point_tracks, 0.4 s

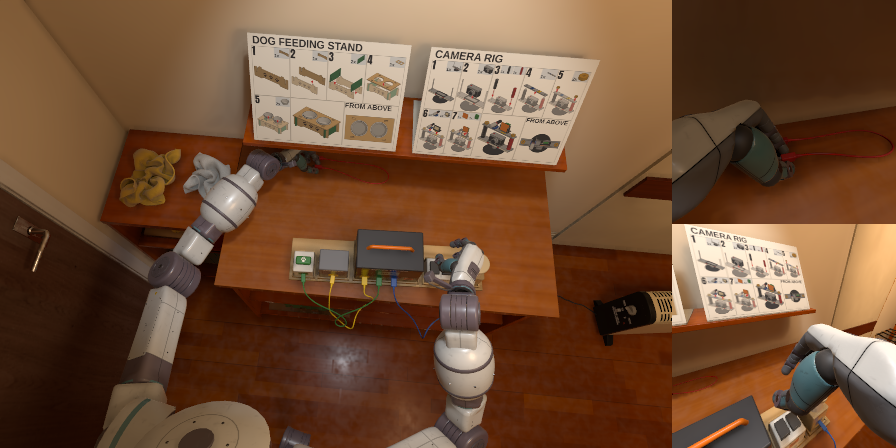R 310 77 1194, -21 -15 97, 76 -64 6, 17, tips 21 32 153, 23 85 155, 8 54 93. L -78 -217 1601, 58 39 72, -15 91 -38, 5, tips 23 -39 153, 24 -75 155, 9 -54 93. Base. Camera 2181, 1 -38 -93
0: (468.9, 260.9, 1.078)
1: (441.9, 255.0, 1.193)
2: (451.9, 246.3, 1.195)
3: (0.021, 0.032, 0.153)
4: (0.023, 0.085, 0.155)
5: (0.008, 0.054, 0.093)
10: (293.2, 148.1, 1.515)
11: (313.6, 167.6, 1.597)
12: (314.7, 161.8, 1.606)
13: (0.023, -0.039, 0.153)
14: (0.024, -0.075, 0.155)
15: (0.009, -0.054, 0.093)
base: (0.000, 0.000, 0.000)

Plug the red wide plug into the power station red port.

0: (454.4, 260.5, 1.094)
1: (428.6, 251.6, 1.207)
2: (437.6, 241.9, 1.207)
4: (0.023, 0.084, 0.155)
5: (0.008, 0.054, 0.092)
10: (293.6, 148.6, 1.518)
11: (313.9, 167.4, 1.600)
12: (314.8, 162.7, 1.608)
13: (0.021, -0.046, 0.153)
14: (0.024, -0.069, 0.155)
15: (0.008, -0.054, 0.093)
